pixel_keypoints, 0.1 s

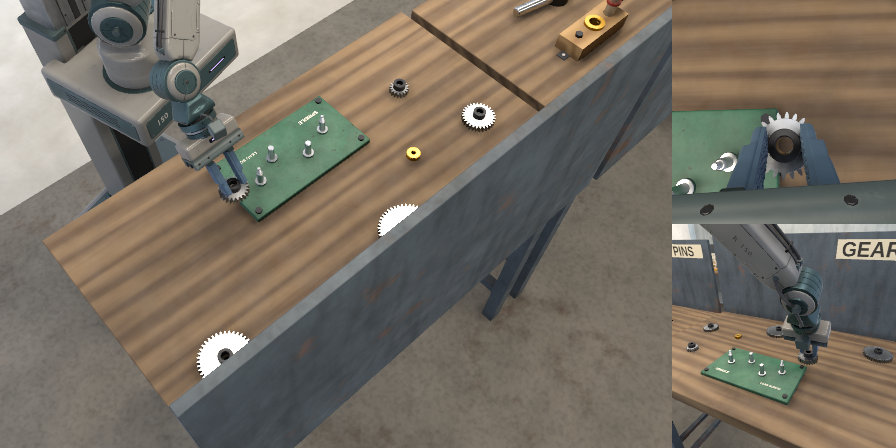R -194 -78 1247, 35 75 56, -71 61 -36, 27. Camera 1132, 0 -52 -85

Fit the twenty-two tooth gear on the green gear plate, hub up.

R379332518414400517408410524
